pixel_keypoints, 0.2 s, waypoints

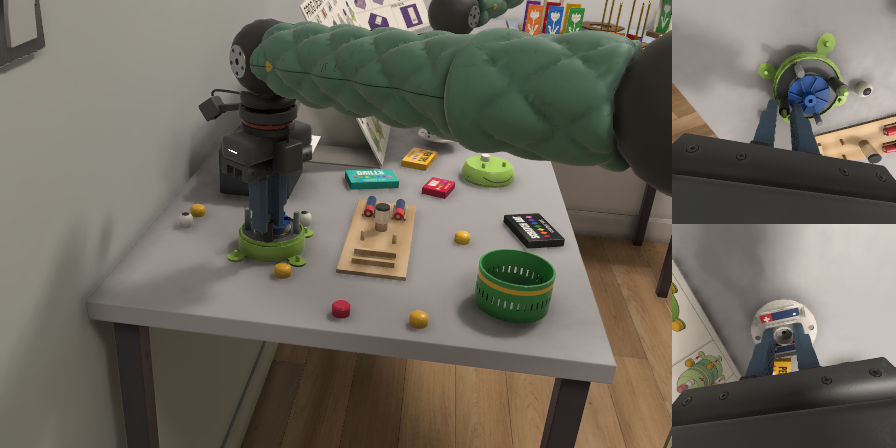R 195 -180 1348, -4 90 44, 99 10 -10, 24. L -87 -7 932, -4 89 45, 66 -31 68, 18. Camera 474, 4 -89 -45

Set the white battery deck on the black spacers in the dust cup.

R605256464592353465603355465 L432350495445474499418490492
